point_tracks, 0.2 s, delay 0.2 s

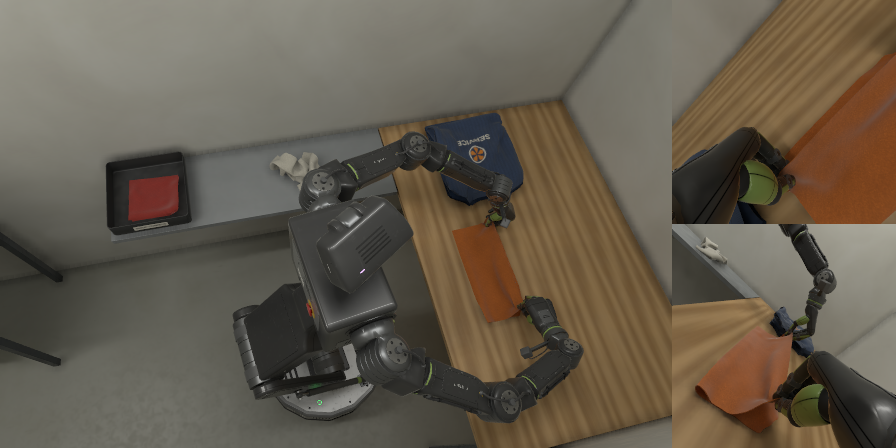R 579 261 1471, -4 5 100, -21 -98 4, 0, tips 13 43 124, 21 50 125, 3 47 125, -12 47 122, -27 49 109. L 520 0 1594, -33 42 85, -94 -11 -31, 0, tips 17 -42 124, 22 -51 126, 5 -47 125, -13 -47 122, -28 -49 109. Base. Camera 1477, 5 -43 -90
0: (539.4, 311.9, 1.351)
1: (521.9, 309.9, 1.470)
2: (520.4, 303.5, 1.471)
3: (0.013, 0.043, 0.124)
4: (0.021, 0.050, 0.125)
5: (0.003, 0.047, 0.125)
6: (-0.012, 0.047, 0.122)
7: (-0.027, 0.049, 0.109)
10: (511.9, 207.3, 1.493)
11: (486.5, 222.8, 1.591)
12: (491.5, 223.4, 1.597)
13: (0.017, -0.042, 0.124)
14: (0.022, -0.051, 0.126)
15: (0.005, -0.047, 0.125)
16: (-0.013, -0.047, 0.122)
17: (-0.028, -0.049, 0.109)
base: (0.000, 0.000, 0.000)

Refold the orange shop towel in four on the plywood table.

0: (539.9, 314.1, 1.365)
1: (523.1, 310.3, 1.485)
2: (521.9, 304.1, 1.485)
3: (0.020, 0.077, 0.105)
4: (0.019, 0.029, 0.116)
5: (0.005, 0.037, 0.119)
10: (514.6, 208.8, 1.507)
11: (488.3, 223.8, 1.604)
12: (493.2, 224.5, 1.611)
13: (0.020, -0.075, 0.106)
14: (0.019, -0.029, 0.116)
15: (0.005, -0.036, 0.120)
17: (-0.027, -0.049, 0.109)
